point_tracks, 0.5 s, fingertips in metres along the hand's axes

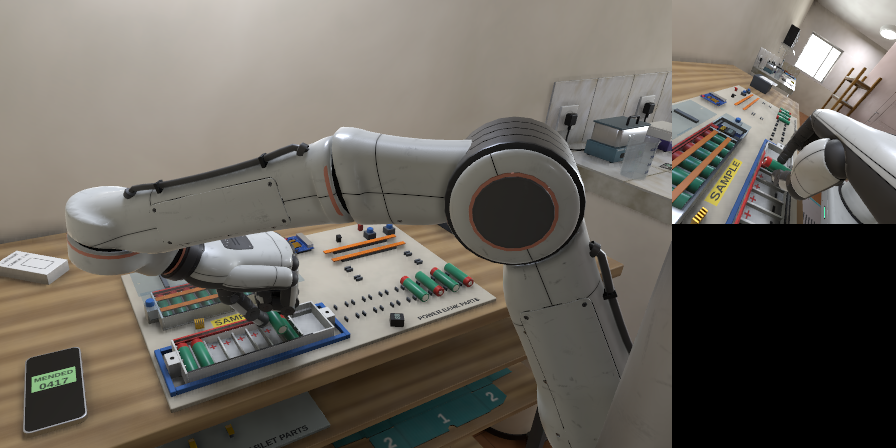R -98 129 792, 16 74 65, 86 -42 28, 2, tips 21 50 177, 23 84 178, 10 64 89, -14 61 80, -31 59 72. Base. Camera 1360, 4 -89 -45
0: (248.4, 252.6, 0.714)
1: (262.9, 313.0, 0.789)
2: (276.1, 306.1, 0.795)
3 thumb: (0.021, 0.050, 0.177)
4 index: (0.023, 0.084, 0.178)
5 middle: (0.010, 0.064, 0.089)
6 ring: (-0.014, 0.061, 0.080)
7 little: (-0.031, 0.059, 0.072)
base: (0.000, 0.000, 0.000)

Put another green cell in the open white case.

0: (247.3, 255.3, 0.716)
1: (261.9, 315.2, 0.791)
2: (273.9, 309.0, 0.796)
3 thumb: (0.022, 0.058, 0.174)
4 index: (0.024, 0.076, 0.175)
5 middle: (0.009, 0.063, 0.089)
7 little: (-0.030, 0.059, 0.073)
